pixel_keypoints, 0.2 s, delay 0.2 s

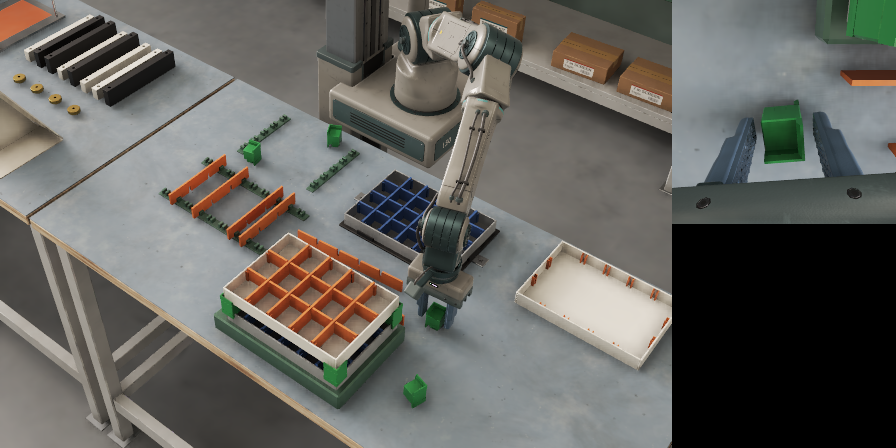R 187 171 1710, 0 72 70, -83 -38 40, 45. Base. Camera 1345, 0 -72 -70

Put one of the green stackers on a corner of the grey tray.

R603570500607641503589628497 B500500500
